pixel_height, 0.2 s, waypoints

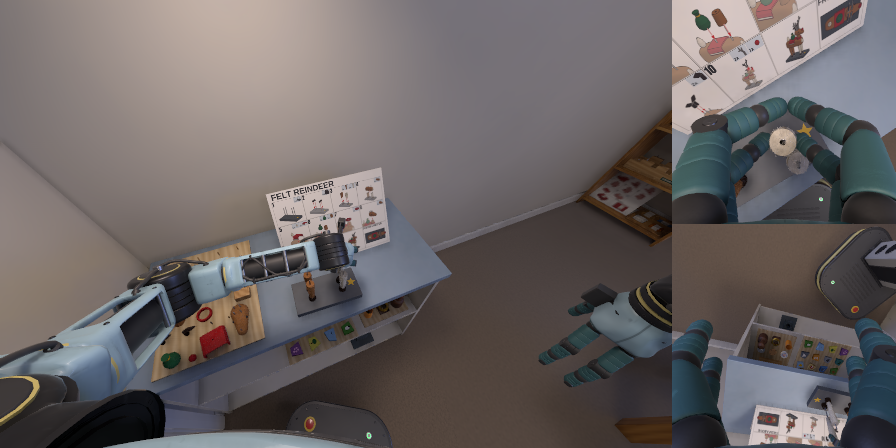R 412 422 113, -1 100 0, -80 -1 -60, 112, tips 19 -66 131, 19 66 131, -19 66 131, -19 -66 131. L 14 561 394, 11 83 55, 98 0 -21, 0, tips 19 11 128, 19 -5 126, -19 -18 131, -19 16 131. Base. Camera 728, 0 73 68, 100 0 0

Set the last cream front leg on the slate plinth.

R574341305499500500500t500500500i500500500m500500500r500500500 L340261126500500500500t500499500i500501500m500514495r500487494 B500500500
